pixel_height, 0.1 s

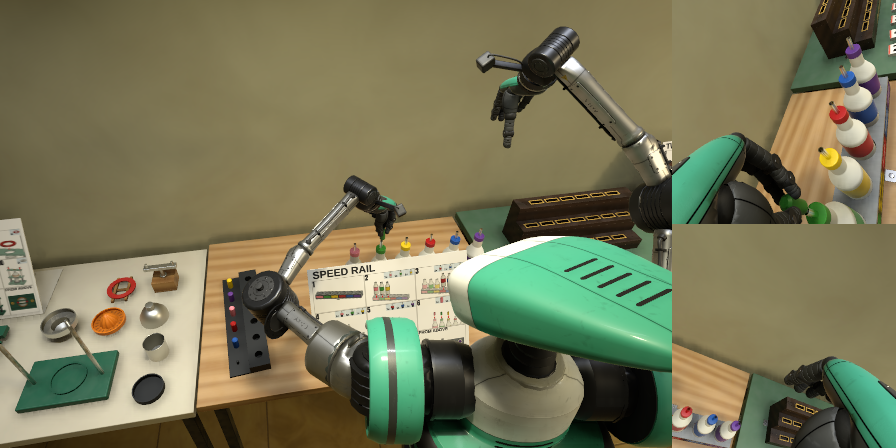R 352 444 814, 0 100 0, 10 0 99, 96, tips 15 -12 123, 21 106 124, 4 106 125, -13 107 122, -28 104 102. L 129 798 883, 0 100 0, -59 0 -80, 6, tips 15 -35 124, 24 -54 125, 6 -58 125, -10 -43 56, -22 -41 51. Base. Camera 1049, 0 66 75, 100 0 0

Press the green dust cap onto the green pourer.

R501127606 L382230249500500500494t501482494i498507497m500510495r500500500l501501500 B500500500
